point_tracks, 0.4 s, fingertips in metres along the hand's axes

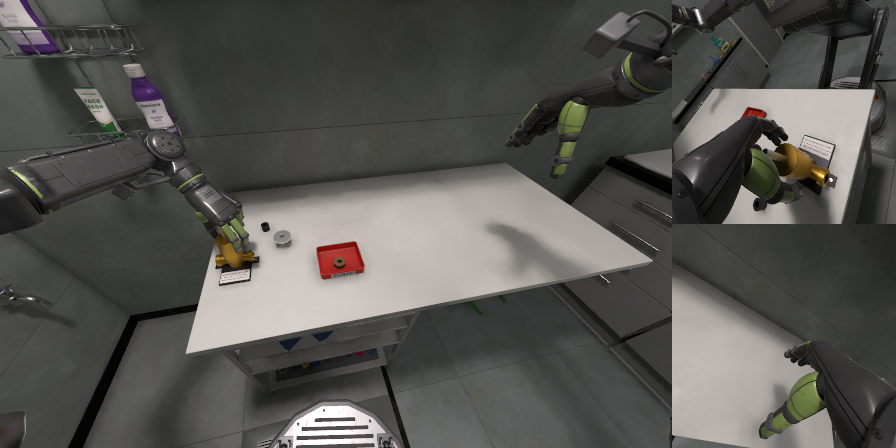R 355 -124 402, 0 73 69, -2 -69 73, 96, tips 15 -12 123, 21 106 124, 4 106 125, -13 107 122, -28 104 102. L -263 38 542, -2 72 69, -89 -32 32, 68, tips 15 -5 124, 24 -88 125, 6 -88 125, -10 -41 65, -21 -39 58. Camera 494, 0 -72 -69
0: (583.9, 74.6, 0.319)
1: (556.5, 170.4, 0.360)
2: (513.4, 140.1, 0.444)
3 thumb: (0.015, -0.012, 0.123)
4 index: (0.021, 0.106, 0.124)
5 middle: (0.004, 0.106, 0.125)
6 ring: (-0.013, 0.107, 0.122)
7 little: (-0.028, 0.104, 0.102)
10: (207.4, 199.2, 0.459)
11: (213.1, 232.7, 0.556)
12: (239.8, 245.3, 0.528)
13 thumb: (0.015, -0.005, 0.124)
14 index: (0.024, -0.088, 0.125)
15 middle: (0.006, -0.088, 0.125)
16 ring: (-0.010, -0.041, 0.065)
17 little: (-0.021, -0.039, 0.058)

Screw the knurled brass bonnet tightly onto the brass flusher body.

0: (583.9, 74.5, 0.319)
1: (556.6, 170.3, 0.360)
2: (513.4, 140.0, 0.444)
10: (206.4, 199.0, 0.459)
11: (205.9, 243.6, 0.530)
12: (244.5, 234.1, 0.553)
16 ring: (-0.010, -0.040, 0.066)
17 little: (-0.021, -0.039, 0.060)
